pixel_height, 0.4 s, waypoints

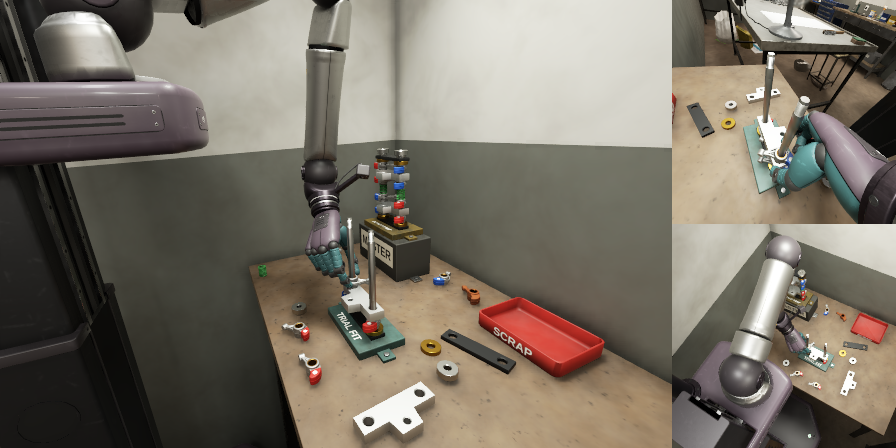R 13 280 538, 39 91 -12, -34 2 -94, 23, tips 14 20 124, 15 73 125, 7 44 74, -10 40 65, -21 39 58. Base. Camera 372, -2 30 95, 100 6 0

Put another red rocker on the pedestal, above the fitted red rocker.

R329263126498463501501t500500500i499500500m500500500r500500501l500500501 B501500500
